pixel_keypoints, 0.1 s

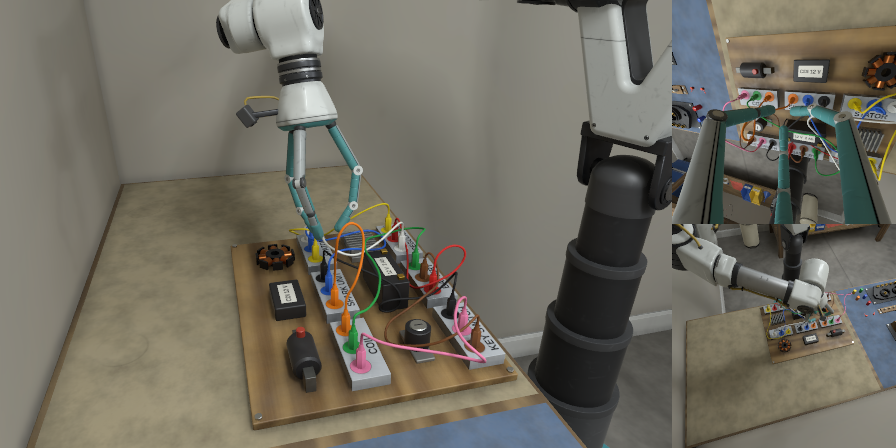R -18 5 731, 14 97 20, 30 -23 93, 28, tips 0 -22 199, 15 9 199, -19 11 199. Base. Camera 474, 0 -90 -44

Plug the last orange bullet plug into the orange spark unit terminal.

R468315460474450471485439472t500500500i500500500m500500500 B500500500
